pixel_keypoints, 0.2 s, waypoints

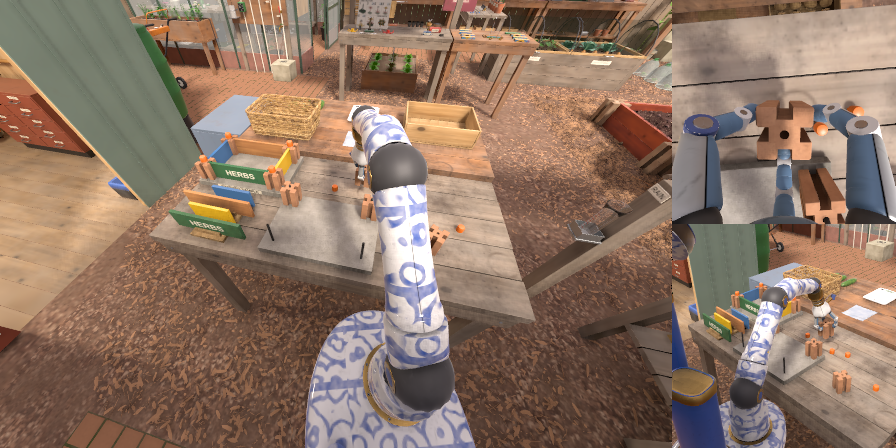R 109 -206 857, 12 33 94, 68 66 -32, 52, tips 0 -38 146, 32 21 146, -22 13 144. Base. Camera 642, 0 -64 -77

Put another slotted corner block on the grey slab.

R527389499522411496533425502t500522493i478474488m511496496 B500500500
